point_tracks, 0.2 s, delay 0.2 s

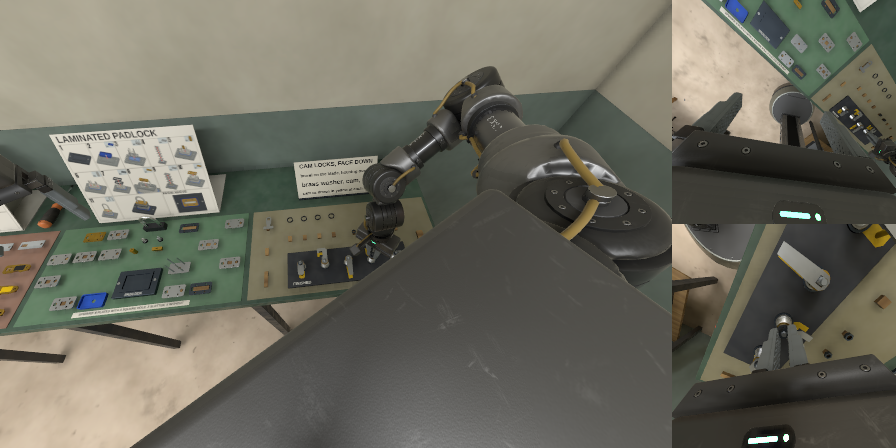R 114 89 756, 0 54 84, -80 -50 32, 12. L -477 9 394, 0 53 84, 81 -49 31, 110. Head -36 58. Camera 744, 0 -53 -85
0: (377.9, 232.4, 0.654)
1: (376.7, 254.9, 0.751)
2: (367.8, 249.2, 0.761)
10: (-65.8, 176.8, 0.292)
11: (83.3, 209.4, 0.414)
12: (-13.5, 250.2, 0.373)
head: (-0.624, 1.007)

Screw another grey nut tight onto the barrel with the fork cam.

0: (378.0, 232.6, 0.655)
1: (372.4, 255.2, 0.751)
2: (372.0, 249.2, 0.762)
10: (-65.5, 176.6, 0.293)
11: (83.4, 209.3, 0.414)
12: (-13.3, 250.1, 0.374)
head: (-0.622, 1.007)
